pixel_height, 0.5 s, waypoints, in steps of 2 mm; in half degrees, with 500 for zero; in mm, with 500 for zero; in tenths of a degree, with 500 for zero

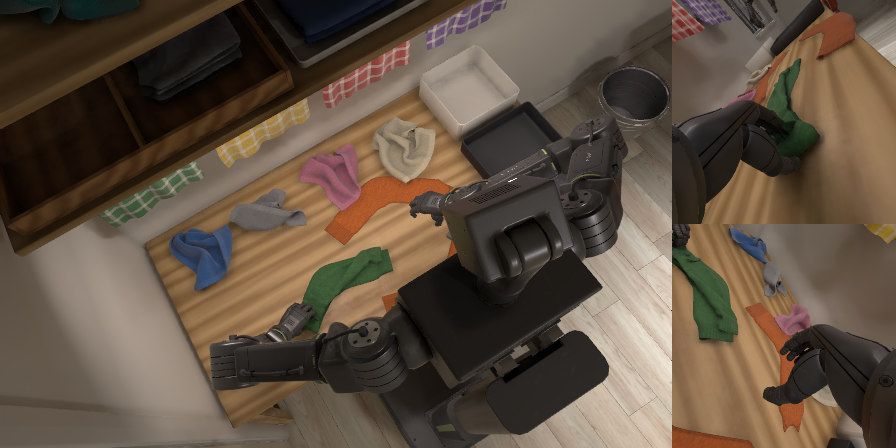R 112 1335 532, 0 100 0, -87 0 49, 50, tips 13 8 105, 18 71 105, 3 71 105, -10 71 102, -23 72 91. L -226 1470 288, 11 98 18, -54 21 -81, 32, tips 12 -17 104, 18 -62 105, 3 -62 105, -10 -63 102, -24 -64 91. Base. Camera 2288, -9 93 36, 100 10 0

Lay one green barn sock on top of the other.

R425217476500501500499t500500500i500500500m500500500r500500500l500501500 L306320408505500496468t504466488i499520495m500513497r500510500l501510500 B500500500
